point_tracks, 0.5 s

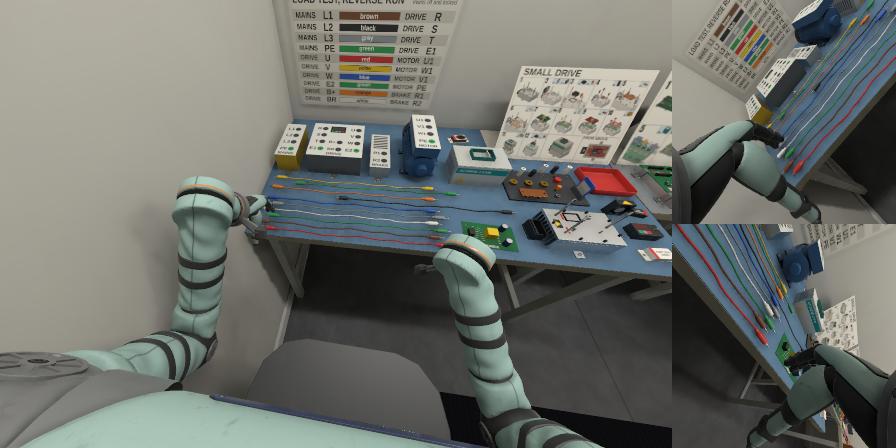R 312 105 542, 41 66 63, 41 -75 52, 81, tips 13 -10 103, 18 89 104, 3 90 105. L -174 1 541, -2 59 81, -18 79 -58, 81, tips 13 10 103, 18 -89 104, 3 -90 105. Base. Head 8 49. Camera 584, -2 -58 -81
0: (461.1, 235.1, 0.466)
1: (461.5, 284.8, 0.515)
2: (465.9, 249.4, 0.568)
3: (0.013, -0.010, 0.103)
4: (0.018, 0.089, 0.104)
5: (0.003, 0.090, 0.105)
10: (248.6, 188.0, 0.444)
11: (254.9, 241.0, 0.512)
12: (270.1, 207.7, 0.570)
13: (0.013, 0.010, 0.103)
14: (0.018, -0.089, 0.104)
15: (0.003, -0.090, 0.105)
base: (0.000, 0.000, 0.000)
head: (0.148, 0.853)

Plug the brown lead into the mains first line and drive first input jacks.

0: (460.5, 234.7, 0.467)
1: (461.0, 284.4, 0.516)
2: (465.4, 249.1, 0.569)
10: (288.0, 183.2, 0.534)
11: (270.4, 220.0, 0.608)
12: (288.0, 194.1, 0.661)
